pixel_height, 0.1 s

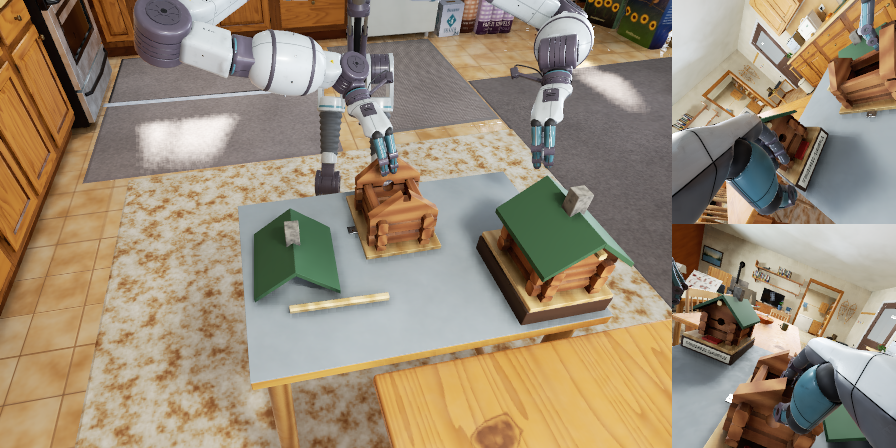R 129 685 922, 27 92 -28, 13 -33 -94, 18, tips 21 38 153, 30 77 154, 6 78 154. L 500 650 907, 14 94 -31, 40 24 88, 36, tips 22 -30 153, 30 -86 154, 5 -86 154. Base. Camera 823, 0 69 72, 100 0 0

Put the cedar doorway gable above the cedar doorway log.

R387166135514500503485t503527490i499483494m500491496 L541156173500500500501t500500500i500499500m500500500 B500500500
